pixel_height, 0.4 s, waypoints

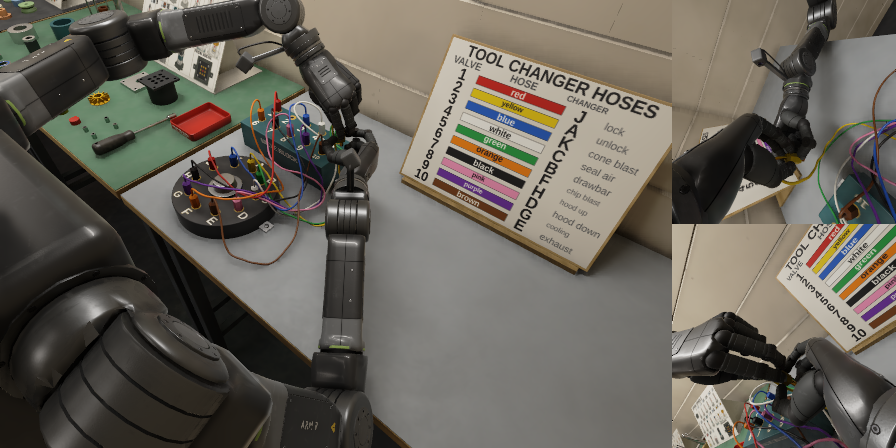R 6 483 691, -53 1 85, 85 0 53, 9, tips 17 30 107, 19 62 107, 7 45 62, -10 43 56, -22 42 51. L 12 458 678, 29 94 18, -53 0 85, 7, tips 15 -32 124, 24 -56 126, 6 -53 126, -10 -41 57, -21 -41 52. Base. Camera 645, 0 73 68, 100 0 0

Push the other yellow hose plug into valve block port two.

R337134163500500500513t499491498i498510500m500498510r500498507l500498506 L340127187500500500493t501486496i498507498m499507497r500499499l500500499 B500500500
